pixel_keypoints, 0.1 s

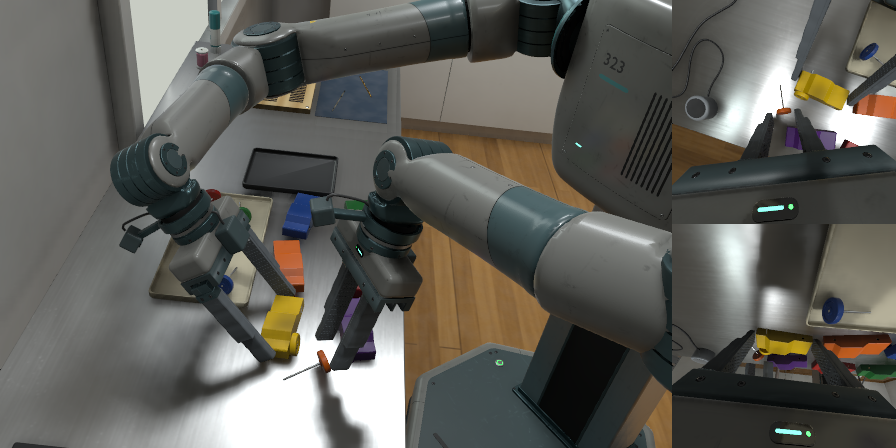R -83 127 876, 51 74 44, 17 -59 79, 106. L -2 152 820, -33 80 50, -38 -60 71, 39. Camera 1491, 8 -78 -62

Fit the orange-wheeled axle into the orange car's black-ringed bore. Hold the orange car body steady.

R385537493 L531571500489654500506706500
